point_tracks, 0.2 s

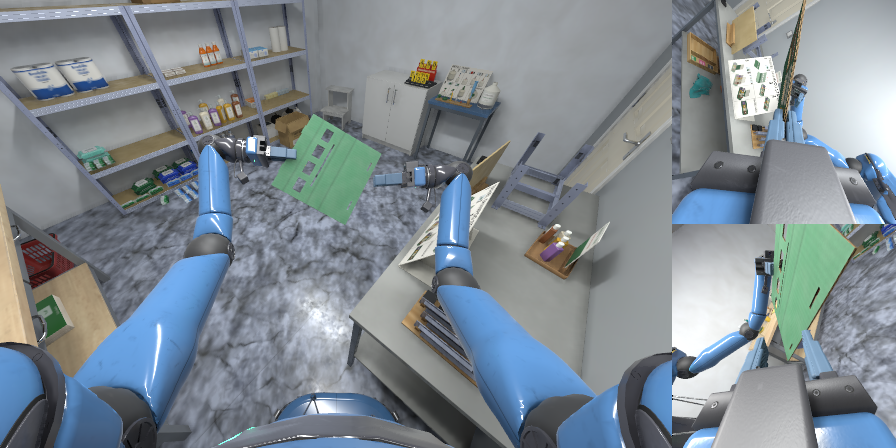R 124 -126 661, -99 6 10, 10 -10 99, 50. L -130 -204 669, 99 5 14, 14 -11 -98, 6. Base. Camera 1601, 0 -68 -74
0: (419.0, 176.7, 0.648)
1: (378.2, 179.1, 0.626)
2: (376.1, 181.1, 0.695)
10: (249.8, 151.0, 0.653)
11: (291.4, 152.8, 0.656)
12: (291.8, 156.4, 0.682)
base: (0.000, 0.000, 0.000)

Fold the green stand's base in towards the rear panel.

0: (415.9, 186.1, 0.686)
1: (380.0, 183.3, 0.645)
2: (374.6, 187.8, 0.715)
10: (249.6, 151.1, 0.653)
11: (291.2, 153.2, 0.659)
12: (291.6, 156.0, 0.679)
